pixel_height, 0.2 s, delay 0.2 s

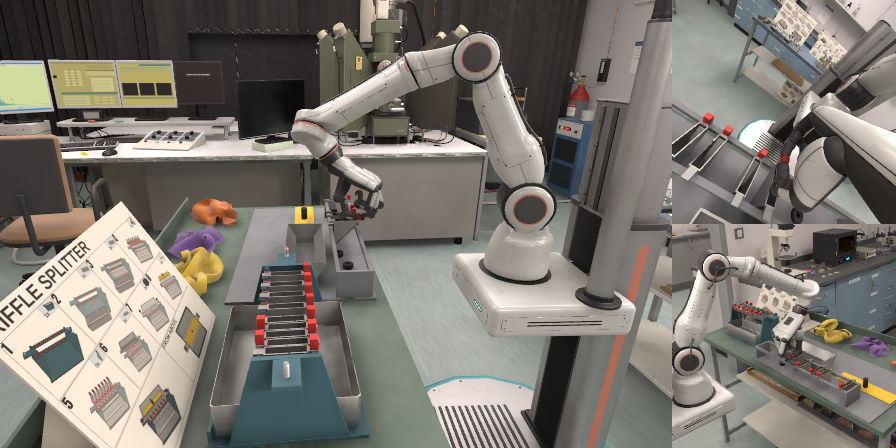R 67 410 1130, -1 100 0, 100 1 8, 0, tips 25 50 154, 27 78 156, 9 63 90, -14 59 81, -31 59 73. Base. Camera 509, 0 35 94, 100 -1 0

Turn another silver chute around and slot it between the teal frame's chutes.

R357197172501487500500t501508496i501493496m500501500r499503498l500500499 B500500500
